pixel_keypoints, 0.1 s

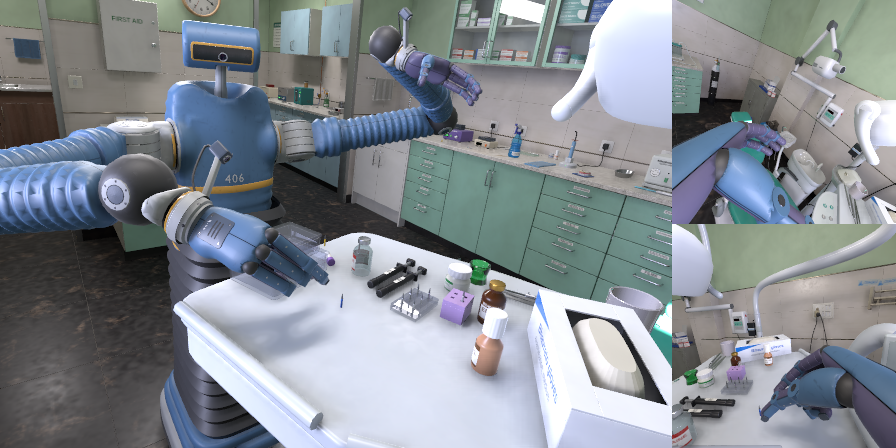R -30 64 524, 69 50 52, 54 12 -83, 8, tips 17 25 144, 16 60 143, 6 35 81, -9 32 70. L 252 -304 908, 13 72 -68, -96 -8 -27, 116, tips 15 27 139, 23 -111 142, 6 -111 142, -11 -112 137. Camera 306, 8 -93 -36

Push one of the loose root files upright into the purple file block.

R402507504472572500482579507t499498500i500500500m500499501r500499501 L596259500584287500637303500
